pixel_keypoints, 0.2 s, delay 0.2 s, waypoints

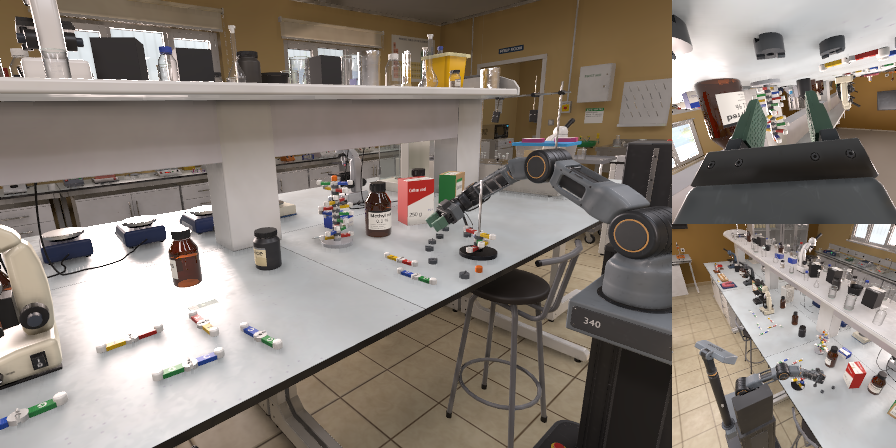R 366 0 1441, -80 59 2, 16 24 -96, 50. Base. Camera 1369, -5 -96 -26

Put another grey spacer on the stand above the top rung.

R623479501592501506598509506 B500500500
